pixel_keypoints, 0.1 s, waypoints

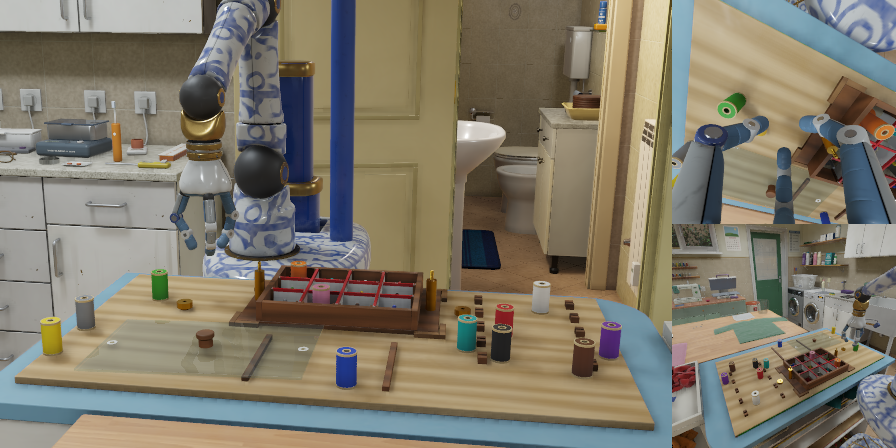R -222 33 1424, 0 97 24, 97 6 -25, 41, tips 0 -28 146, 25 14 147, -25 14 146. Base. Camera 501, 1 -97 -25

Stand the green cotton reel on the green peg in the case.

R325438494313535498343542494t500500500i500500500m500500500 B500499500
